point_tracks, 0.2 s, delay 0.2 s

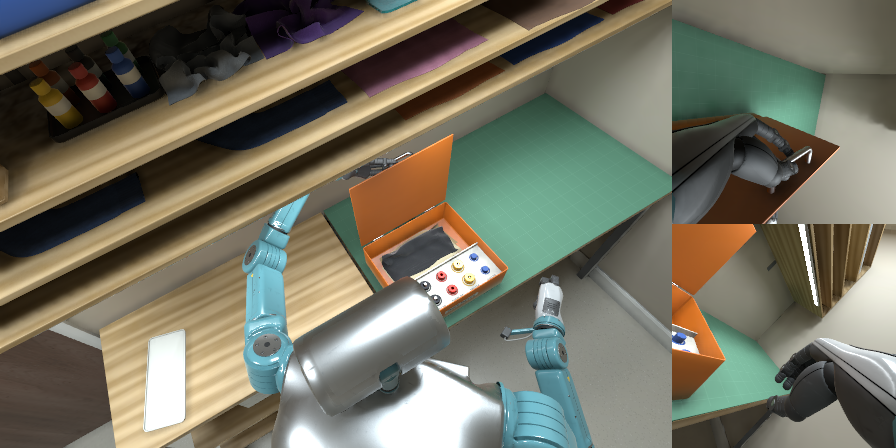R 555 181 1014, 37 -2 93, 25 -96 -12, 21, tips 15 29 124, 21 65 126, 4 65 125. L 153 -167 1037, 92 -6 -40, -40 -12 -91, 0, tips 18 -42 123, 23 -64 125, 5 -40 120. Base. Camera 1178, -16 -54 -83
0: (548.2, 299.7, 0.903)
1: (539.0, 297.7, 1.016)
2: (544.0, 283.2, 1.011)
3: (0.015, 0.029, 0.124)
4: (0.021, 0.065, 0.126)
5: (0.004, 0.065, 0.125)
10: (349.8, 167.4, 1.085)
11: (389.5, 161.3, 1.028)
12: (391.4, 163.2, 1.046)
13: (0.018, -0.042, 0.123)
14: (0.023, -0.064, 0.125)
15: (0.005, -0.040, 0.120)
base: (0.000, 0.000, 0.000)

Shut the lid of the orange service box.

0: (548.4, 299.7, 0.903)
1: (539.2, 297.7, 1.017)
2: (544.2, 283.1, 1.012)
4: (0.021, 0.064, 0.126)
5: (0.004, 0.066, 0.125)
10: (357.7, 175.5, 1.059)
11: (399.2, 171.1, 1.004)
12: (400.8, 172.6, 1.023)
13: (0.020, -0.073, 0.106)
14: (0.020, -0.039, 0.115)
15: (0.005, -0.039, 0.119)
